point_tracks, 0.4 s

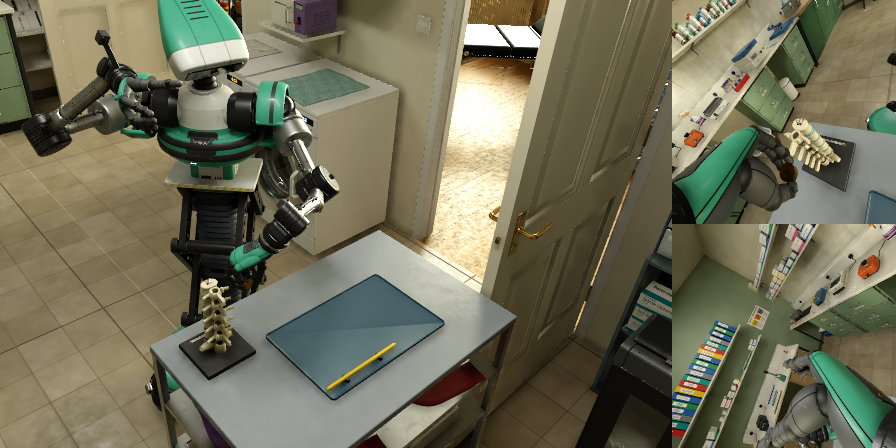R -358 -258 1226, 94 14 -30, -30 71 -64, 96, tips 15 -12 123, 21 106 124, 4 106 125, -13 107 122, -28 104 102. L -213 140 1414, -6 82 57, 100 1 9, 19, tips 15 -27 124, 24 -62 126, 6 -61 125, -10 -43 56, -22 -41 51. Base. Camera 1190, 5 -83 -56
0: (114.1, 94.4, 1.262)
1: (175.5, 82.9, 1.263)
2: (148.0, 115.0, 1.189)
3: (0.015, -0.012, 0.123)
4: (0.021, 0.106, 0.124)
5: (0.004, 0.106, 0.125)
6: (-0.013, 0.107, 0.122)
7: (-0.028, 0.104, 0.102)
10: (244.4, 241.4, 1.345)
11: (254.2, 281.7, 1.415)
12: (237.7, 281.7, 1.412)
13: (0.015, -0.027, 0.124)
14: (0.024, -0.062, 0.126)
15: (0.006, -0.061, 0.125)
16: (-0.010, -0.043, 0.056)
17: (-0.022, -0.041, 0.051)
base: (0.000, 0.000, 0.000)

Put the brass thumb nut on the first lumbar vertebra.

0: (114.1, 94.2, 1.262)
1: (175.5, 82.7, 1.263)
2: (148.1, 114.8, 1.189)
10: (214.6, 235.9, 1.355)
11: (222.4, 277.5, 1.420)
12: (213.6, 274.8, 1.427)
13: (0.017, -0.040, 0.121)
14: (0.023, -0.053, 0.123)
15: (0.006, -0.056, 0.123)
17: (-0.021, -0.041, 0.051)
